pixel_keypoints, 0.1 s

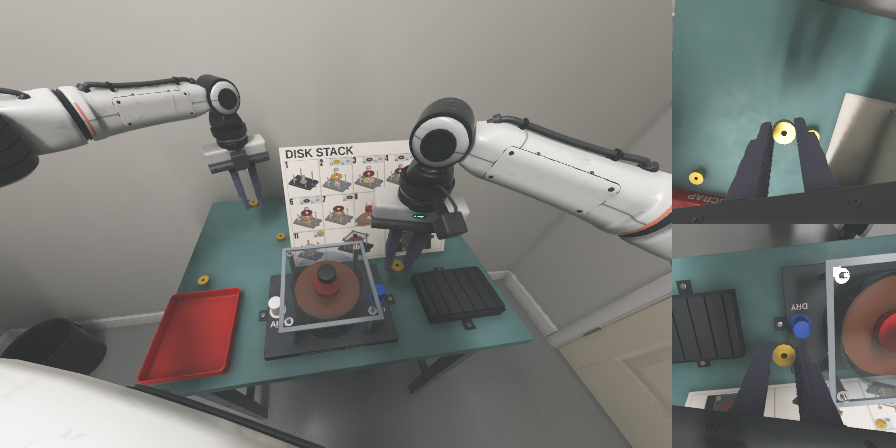R 121 78 438, 0 70 72, -99 -8 8, 24. L -224 -61 606, -1 70 71, 88 -34 34, 25. Base. Head 15 45. Camera 1364, 0 -71 -71

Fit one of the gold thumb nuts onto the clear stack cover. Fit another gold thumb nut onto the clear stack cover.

R569492338560567371548566365 L405403461422463460415467471 B500500500
